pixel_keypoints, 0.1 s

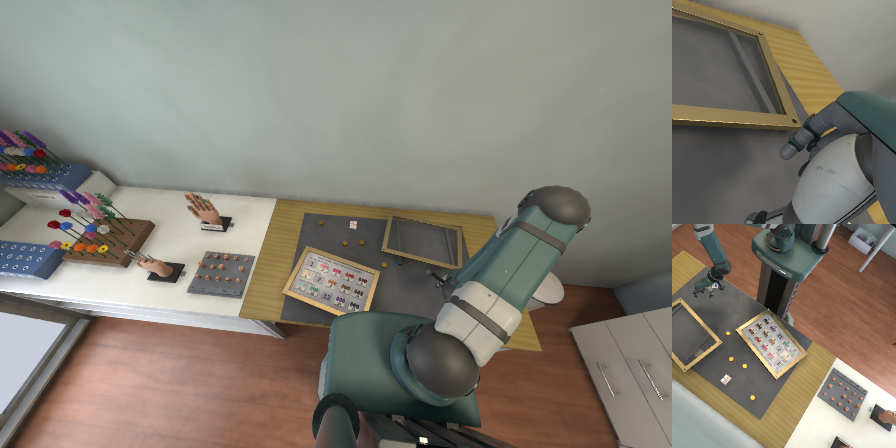R 439 232 915, -7 42 90, 84 -46 29, 36, tips 15 12 124, 15 82 125, 6 43 74. Base. Camera 967, 0 -56 -83

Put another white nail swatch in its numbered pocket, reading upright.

R642593471619609471629599469t500500500i500500500m500500499 B500500500
